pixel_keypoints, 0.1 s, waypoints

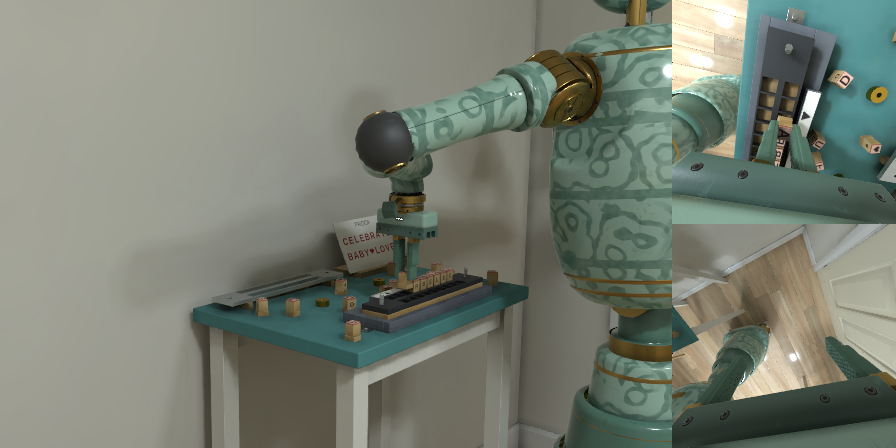R 727 -249 2025, -1 99 17, 78 -10 62, 110. L 133 92 1580, -1 99 17, -76 -12 64, 17. Base. Camera 438, 1 -99 -17

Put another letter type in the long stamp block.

R797274500 L569479500564570497573573503 B500500500
